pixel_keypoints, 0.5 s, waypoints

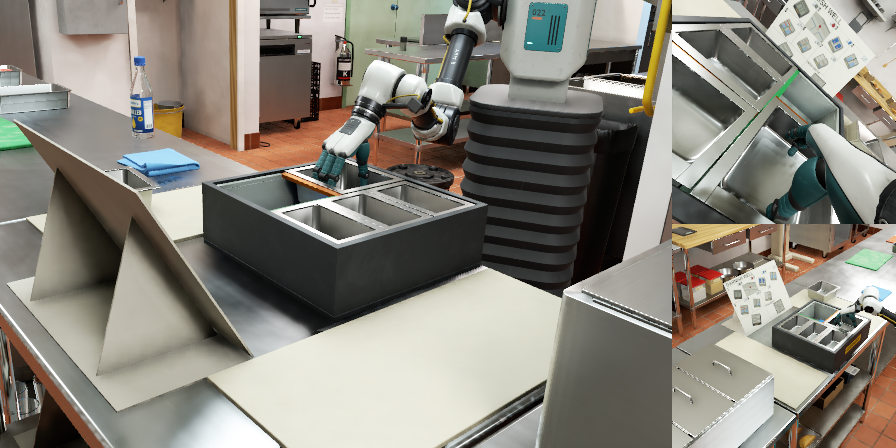R 25 -71 1337, -1 92 40, -73 26 -63, 86, tips 8 -2 125, 23 112 122, 4 86 125, -13 111 120, -19 34 62. Base. Camera 1395, 4 -94 -35

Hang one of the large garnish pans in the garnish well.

R513359501532436504491456499t501489495i500502498m500500500r499502498l500500500 B500500500
